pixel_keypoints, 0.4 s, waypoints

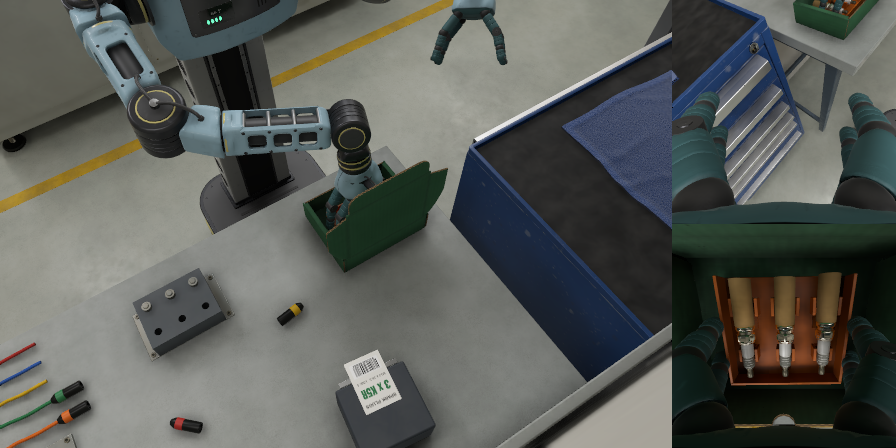R 54 -20 1069, 15 65 75, -85 47 -24, 110, tips 19 -62 131, 19 64 130, -19 66 130, -19 -63 131. L 273 -343 1117, -7 99 12, -92 -11 38, 112, tips 19 66 131, 19 -66 131, -19 -66 131, -19 66 131. Base. Camera 935, -5 -51 -86

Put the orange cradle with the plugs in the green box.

R519418502555461502498507501t500494500i500505498m500506497r500494499 L637159500600250500664249500 B500500500
